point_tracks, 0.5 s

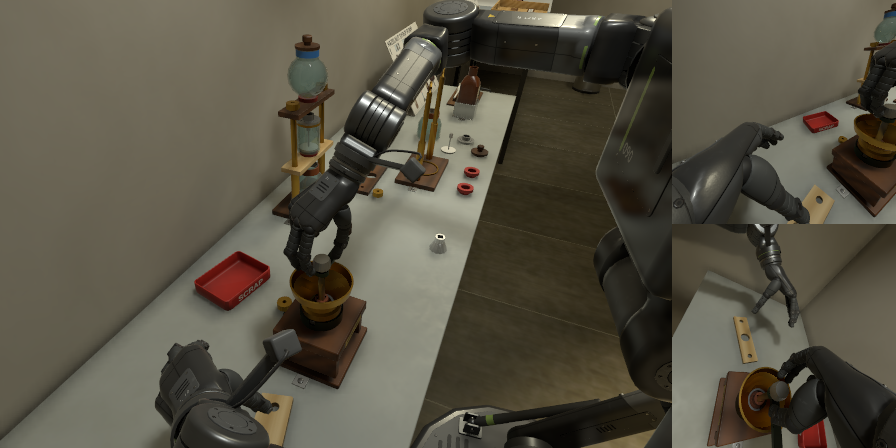R -22 54 679, -2 81 59, -80 34 -49, 39, tips 15 20 124, 23 74 125, 7 74 126, -10 40 66, -22 39 59. L -136 196 557, 18 37 91, 80 49 -35, 96, tips 15 12 123, 21 -106 124, 4 -106 125, -13 -107 122, -28 -104 102. Base. Camera 650, 2 -81 -58
0: (320.9, 192.6, 0.608)
1: (336.3, 250.8, 0.693)
2: (305.2, 265.3, 0.664)
3: (0.015, 0.020, 0.124)
4: (0.023, 0.074, 0.125)
5: (0.007, 0.074, 0.126)
6: (-0.010, 0.040, 0.066)
7: (-0.022, 0.039, 0.059)
10: (182.7, 370.8, 0.448)
11: (262.7, 404.9, 0.537)
12: (198.2, 349.3, 0.578)
13: (0.015, 0.012, 0.123)
14: (0.021, -0.106, 0.124)
15: (0.004, -0.106, 0.125)
16: (-0.013, -0.107, 0.122)
17: (-0.028, -0.104, 0.102)
base: (0.000, 0.000, 0.000)

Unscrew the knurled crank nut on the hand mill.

0: (320.3, 192.8, 0.608)
1: (338.1, 263.1, 0.670)
2: (302.5, 254.3, 0.685)
7: (-0.021, 0.039, 0.059)
10: (182.7, 371.0, 0.448)
11: (262.6, 405.2, 0.537)
12: (198.1, 349.5, 0.578)
